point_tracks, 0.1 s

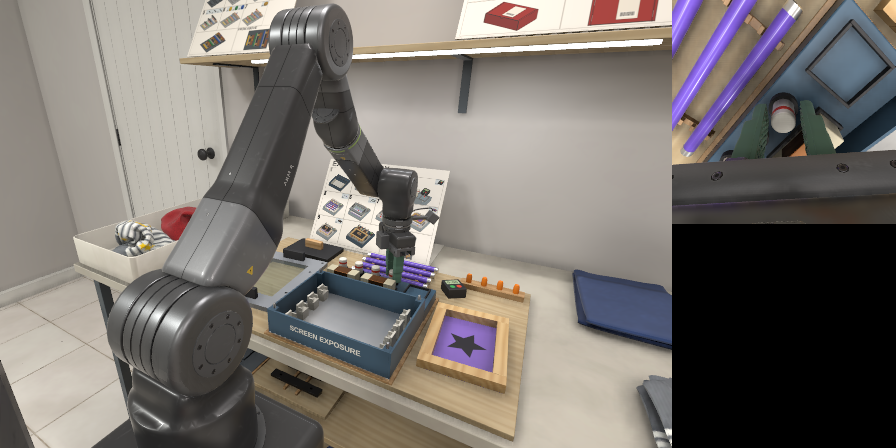R 142 124 883, 0 94 34, 26 33 -91, 29. Base. Camera 1286, 0 -94 -34
0: (395.6, 227.6, 0.842)
1: (388.6, 268.7, 0.905)
2: (396.8, 277.9, 0.861)
base: (0.000, 0.000, 0.000)

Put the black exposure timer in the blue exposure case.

0: (396.0, 224.8, 0.839)
1: (388.9, 266.2, 0.902)
2: (397.2, 275.2, 0.858)
